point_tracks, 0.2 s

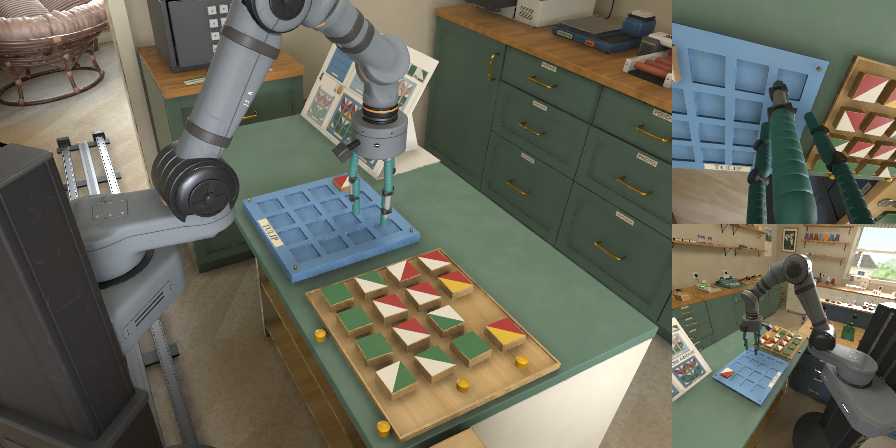R 78 -29 1066, 1 81 59, 99 7 -11, 61. Base. Camera 671, 0 -81 -58
0: (377.0, 154.9, 0.995)
1: (354.3, 206.9, 1.071)
2: (395.1, 209.8, 1.062)
base: (0.000, 0.000, 0.000)

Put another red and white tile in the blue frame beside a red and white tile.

0: (387.0, 167.6, 0.957)
1: (363.3, 217.7, 1.040)
2: (403.9, 226.8, 1.016)
